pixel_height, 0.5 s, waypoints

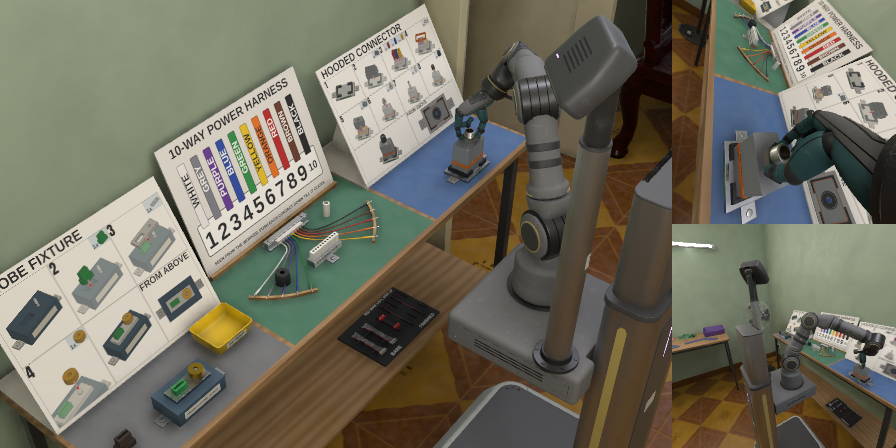R 285 1273 1846, 0 100 0, -100 0 -8, 16, tips 12 18 105, 13 58 106, 5 37 62. Base. Camera 1372, -1 64 77, 100 2 0

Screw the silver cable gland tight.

R468134098501625499484t503516496i502486496m500500494 B500500500
